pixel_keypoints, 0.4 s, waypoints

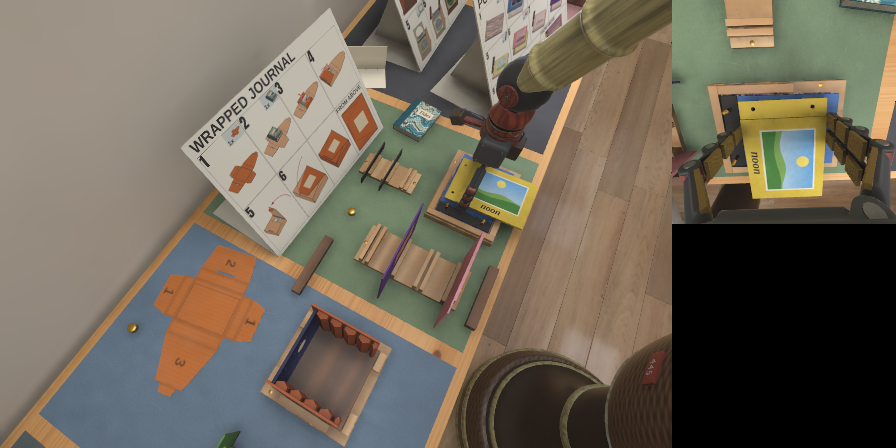R 300 -89 827, 4 45 89, 48 -79 37, 117. Base. Camera 747, -3 -45 -89

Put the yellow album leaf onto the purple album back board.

R658380466635472466641397473 B500500500
